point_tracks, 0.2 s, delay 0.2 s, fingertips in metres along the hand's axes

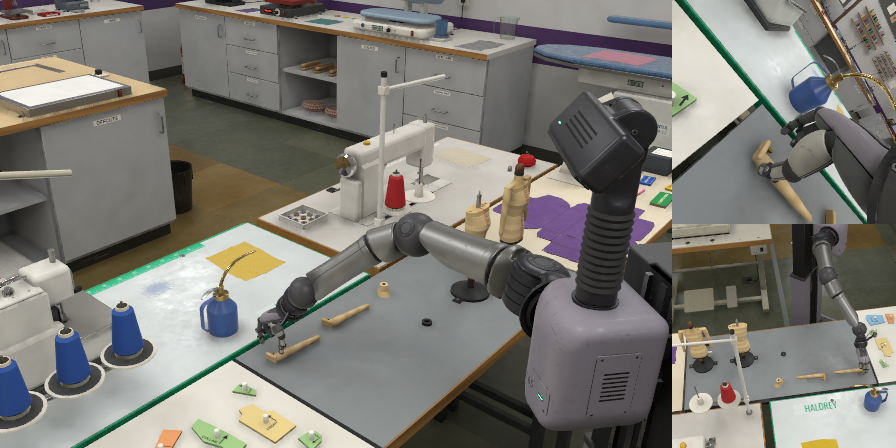R -154 287 1686, 0 90 43, -76 -28 58, 33, tips 13 8 104, 13 71 106, 5 37 63, -8 34 56. Base. Camera 1795, 0 -90 -43
0: (268.5, 300.5, 1.635)
1: (278.4, 348.0, 1.671)
2: (262.5, 339.5, 1.702)
3 thumb: (0.013, 0.008, 0.104)
4 index: (0.013, 0.071, 0.106)
5 middle: (0.005, 0.037, 0.063)
6 ring: (-0.008, 0.034, 0.056)
base: (0.000, 0.000, 0.000)

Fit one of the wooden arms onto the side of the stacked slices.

0: (269.0, 305.3, 1.640)
1: (278.3, 352.1, 1.677)
2: (263.6, 344.2, 1.706)
3 thumb: (0.013, 0.012, 0.104)
4 index: (0.013, 0.068, 0.106)
